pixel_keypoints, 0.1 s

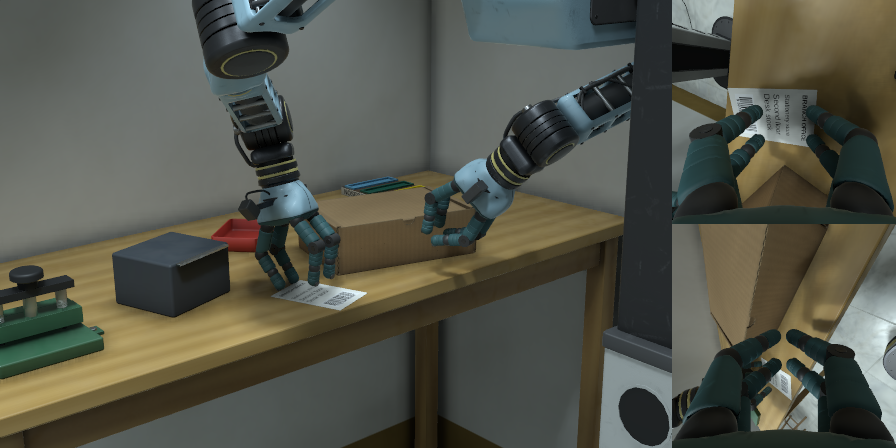R 152 8 1390, -56 58 59, 60 78 -19, 4, tips 19 -11 131, 19 10 131, -19 10 131, -19 -11 131. L -46 72 1351, 24 97 10, -79 13 59, 44, tips 19 30 131, 19 -30 131, -19 -30 131, -19 34 131. Base. Camera 1274, -2 -96 -28

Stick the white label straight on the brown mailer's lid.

R658432499597495500610517499t500500501i500500500m500500500r500500500 L450453498454580498490572495t500500500i500500500m500499500r500463487 B500500500
